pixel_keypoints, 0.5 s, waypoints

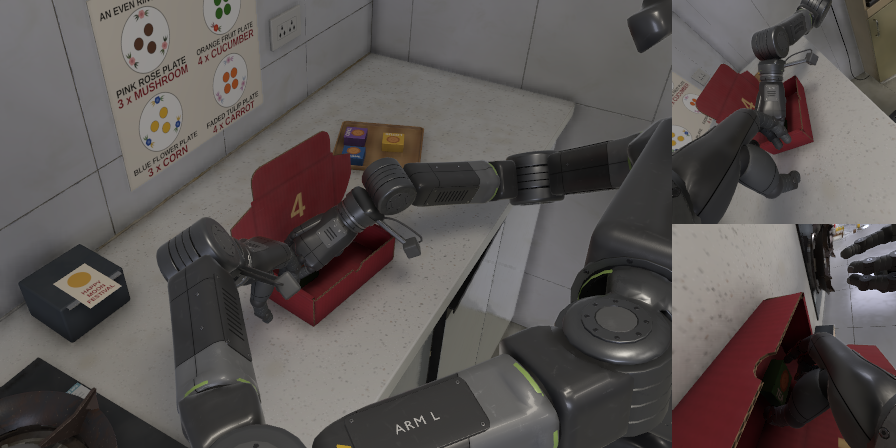R -62 79 1122, -45 40 80, -65 47 -60, 46, tips 15 5 124, 15 88 125, 7 45 70, -10 41 62, -21 39 56. L -85 109 924, 6 70 71, -42 66 -62, 40, tips 15 -19 124, 24 -74 125, 6 -74 125, -10 -40 66, -21 -39 60. Base. Camera 777, 0 -79 -62

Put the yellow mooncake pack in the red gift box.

R494520494477544496450575492t500500500i500500500m500499505r500500504l501500504 L428526500429636499451587502t500500500i500499500m500499500r500500500l500500500 B500500500
